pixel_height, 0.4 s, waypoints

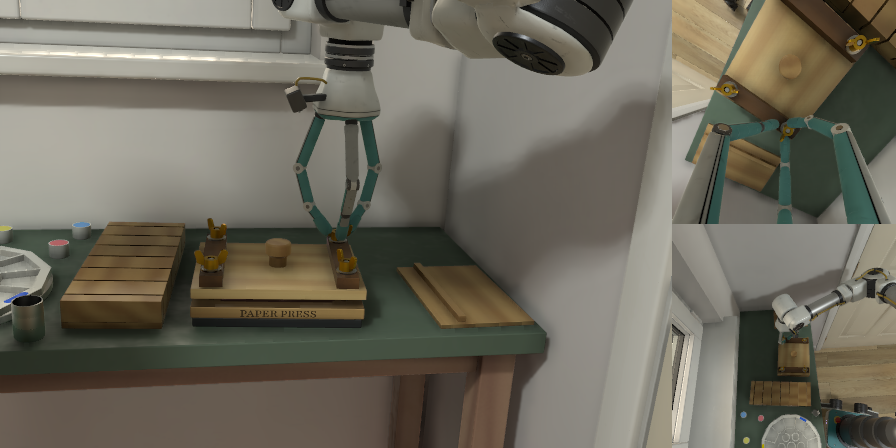R 19 295 924, -1 100 1, -20 -1 98, 19, tips 0 -16 200, 14 4 199, -15 11 200. Base. Camera 380, 2 30 95, 100 -5 0

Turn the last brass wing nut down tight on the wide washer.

R337226084500511500509t500499500i502526502m505481495 B500500500
